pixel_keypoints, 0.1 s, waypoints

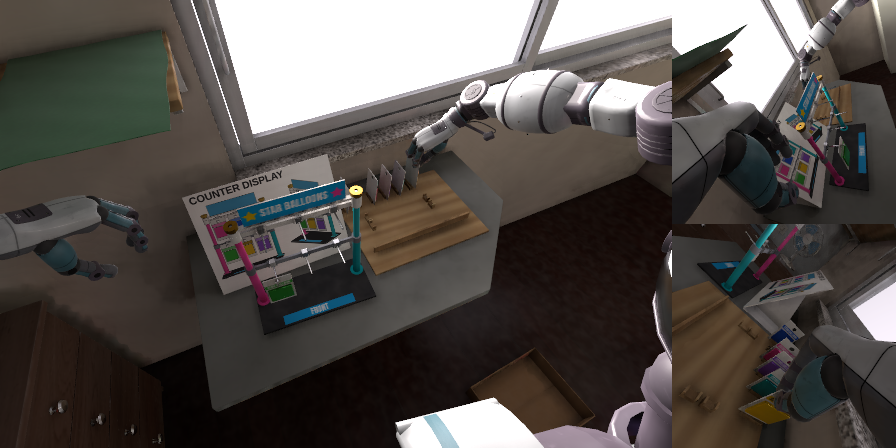R 268 -202 1100, -16 47 87, -94 20 -28, 0, tips 22 49 153, 25 66 155, 9 54 90. L -361 52 563, 17 49 85, -55 76 -33, 36, tips 22 -30 153, 34 -86 155, 9 -86 154. Base. Camera 865, -5 -64 -77

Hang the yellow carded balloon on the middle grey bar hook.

R595364492585402494577403491t501508497i501492497m500500495 L224490501271566499299523503t500500500i500500500m499500500 B500500501
